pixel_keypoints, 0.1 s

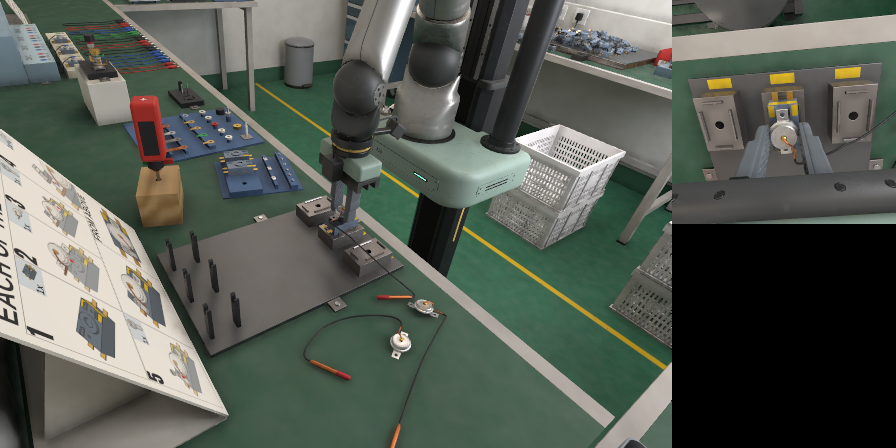R 13 -27 756, -9 79 61, 57 55 -61, 29. Base. Camera 503, 8 -80 -60

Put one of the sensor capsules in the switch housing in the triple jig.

R514394503499473500512490507
